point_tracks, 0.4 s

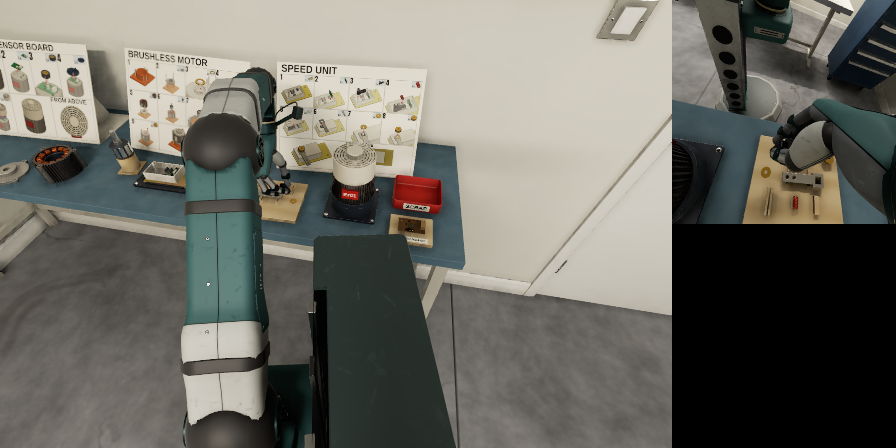R -130 -96 819, 40 53 75, -48 82 -33, 7, tips 16 37 123, 23 57 124, 5 61 124. Base. Head -92 48. Camera 641, 0 -67 -74
0: (255.9, 152.0, 0.730)
1: (286.2, 181.0, 0.824)
2: (280.6, 189.2, 0.815)
3: (0.016, 0.037, 0.123)
4: (0.023, 0.057, 0.124)
5: (0.005, 0.061, 0.124)
base: (0.000, 0.000, 0.000)
head: (-1.607, 0.836)

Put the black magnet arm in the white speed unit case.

0: (245.9, 152.2, 0.747)
1: (283.7, 179.5, 0.826)
2: (278.2, 185.1, 0.827)
3: (0.016, 0.059, 0.114)
4: (0.021, 0.046, 0.120)
5: (0.005, 0.048, 0.118)
head: (-1.605, 0.837)
